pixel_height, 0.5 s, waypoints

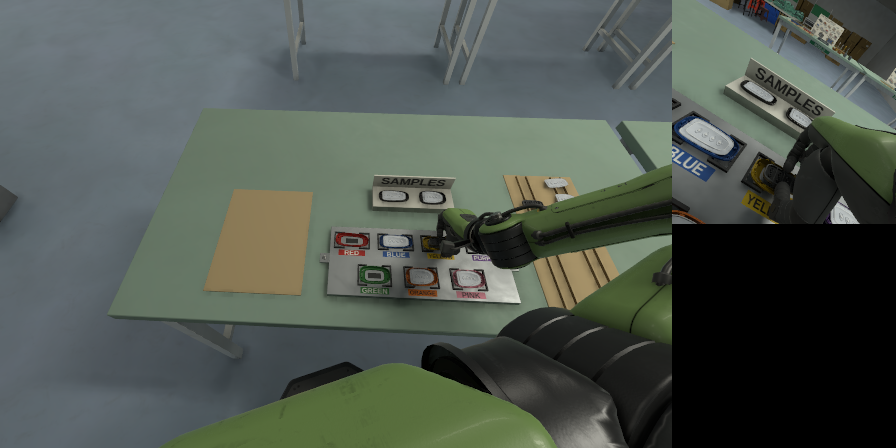R 239 586 326, -7 100 0, 4 0 100, 7, tips 18 31 107, 18 61 108, 6 44 64, -10 42 58. Base. Camera 601, 0 84 54, 100 0 0

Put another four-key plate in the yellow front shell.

R439242016500500499506t500496500i500506500m500500502r500500501 B500500501
